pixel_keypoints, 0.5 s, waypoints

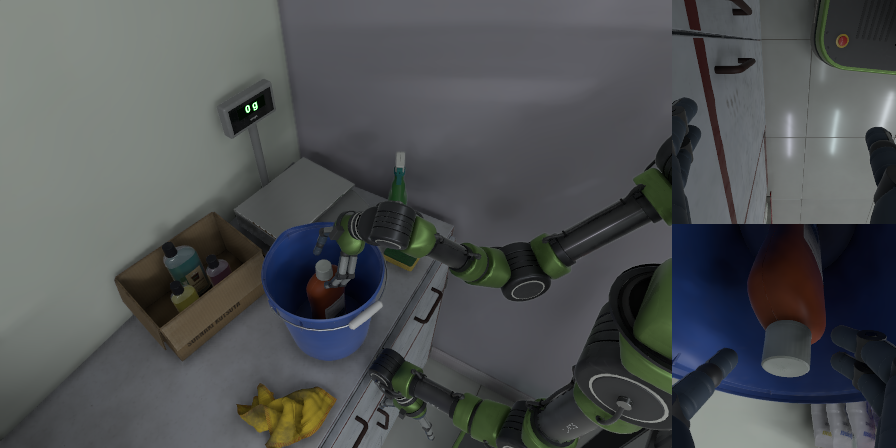R -24 95 993, -46 65 60, 38 76 -53, 73, tips 0 -46 145, 12 44 147, -12 45 147. L 194 533 1206, 6 67 74, 79 43 -45, 126, tips 0 75 145, 12 -74 147, -12 -74 147. Camera 2064, -5 -67 -74

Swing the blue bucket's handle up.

R522501416488521432504573446t500501500i500499500m500499500 L572764500593813500547763500
